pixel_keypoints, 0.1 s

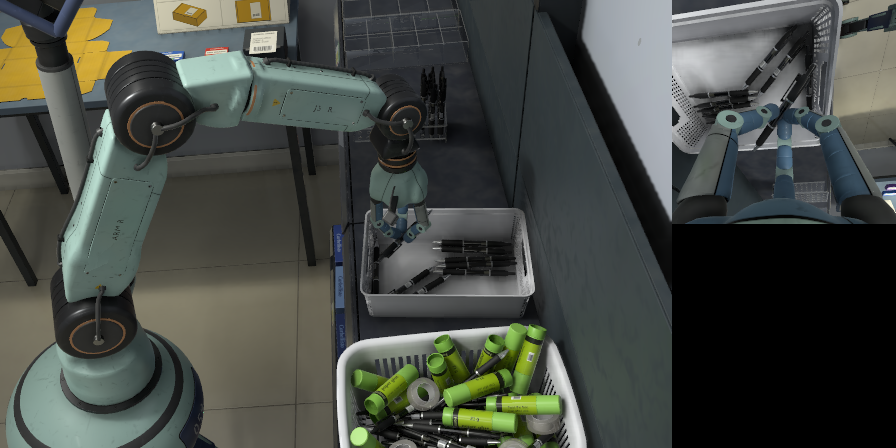R 108 12 1270, 9 72 69, -75 -40 52, 5, tips 0 -15 146, 4 5 145, -8 5 144. Base. Camera 1012, -8 -71 -69

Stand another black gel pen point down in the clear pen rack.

R561426499568512500559505498t500508496i494493496m506496497 B500500500
